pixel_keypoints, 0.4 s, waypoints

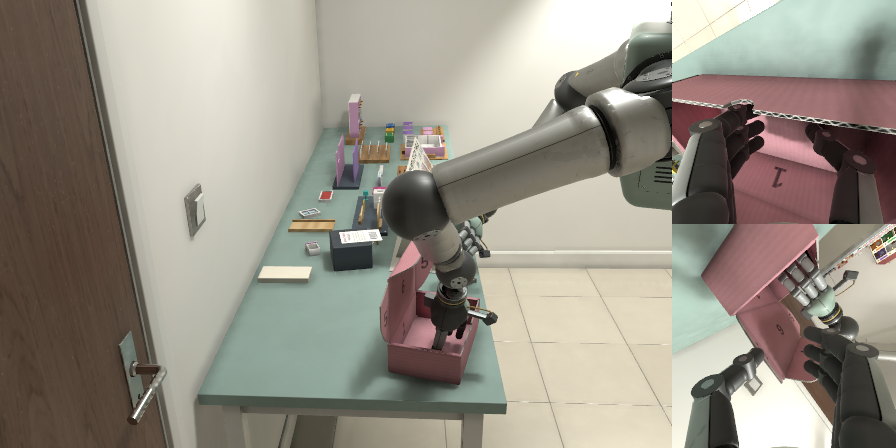R 260 71 1467, -53 53 -67, 65 -26 -72, 45, tips 0 -32 144, 23 31 147, 0 31 147, -23 31 147. L 236 252 1355, 3 72 70, -45 63 -63, 47, tips 0 35 145, 23 -31 147, 0 -31 147, -23 -31 147. Base. Camera 814, -5 -92 -40

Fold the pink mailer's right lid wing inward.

R642522455603565465626558455t500499501i500500500m500500500r500500500 L612627501602696501614658503t500505501i500500500m500500500r500500500 B500500501
